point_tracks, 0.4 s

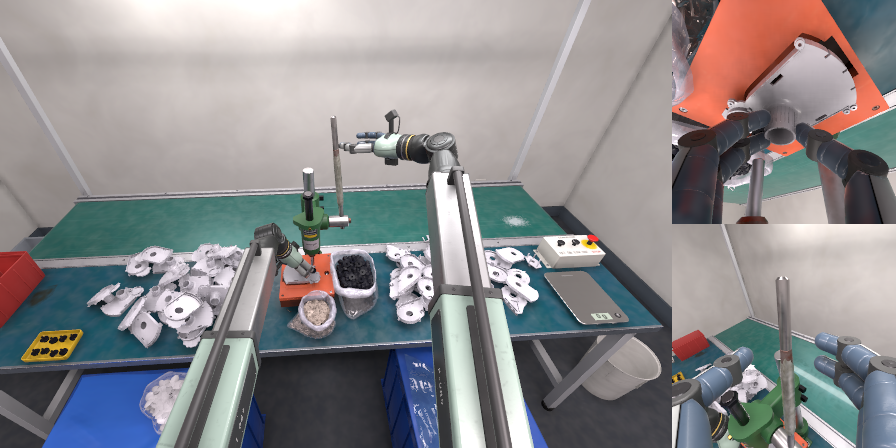R 46 -215 837, -75 -23 62, 65 -38 66, 55, tips 0 -37 146, 12 36 147, -12 36 147. L -113 146 1056, 29 47 84, -72 -47 51, 20, tips 0 17 145, 12 -20 146, -12 -19 146. Camera 901, 0 -77 -63
0: (391.3, 145.3, 0.762)
1: (343.3, 145.0, 0.812)
2: (360.9, 139.1, 0.861)
3: (0.000, -0.037, 0.146)
4: (0.012, 0.036, 0.147)
5: (-0.012, 0.036, 0.147)
10: (286.4, 252.8, 0.955)
11: (297.5, 263.4, 1.066)
12: (305.3, 269.9, 1.045)
13: (0.000, 0.017, 0.145)
14: (0.012, -0.020, 0.146)
15: (-0.012, -0.019, 0.146)

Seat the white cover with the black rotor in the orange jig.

10: (286.9, 254.4, 0.958)
11: (299.1, 266.3, 1.065)
12: (304.0, 270.4, 1.052)
13: (0.000, 0.002, 0.139)
14: (0.012, -0.007, 0.142)
15: (-0.012, -0.008, 0.142)
